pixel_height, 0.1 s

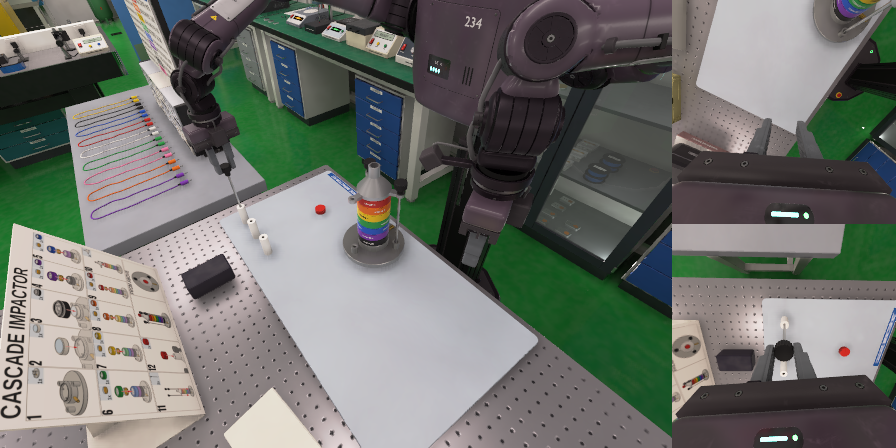R -313 442 681, 0 100 0, 76 0 65, 27. L 186 389 328, 0 100 0, 52 0 85, 35. Base. Camera 652, -5 70 71, 100 7 0

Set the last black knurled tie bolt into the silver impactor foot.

R219152247500500500474 L474247263 B500500500
